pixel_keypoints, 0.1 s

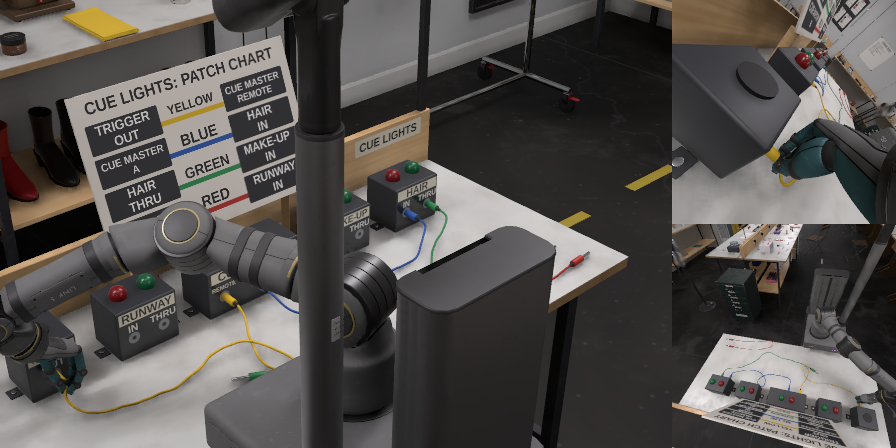R -439 260 1674, -4 86 51, 76 -31 58, 0, tips 11 37 104, 16 50 105, 2 45 106. Base. Camera 1120, 0 -86 -51

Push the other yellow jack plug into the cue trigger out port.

R223649499224742499235735499t502495499i501501499m501506498 B500500500
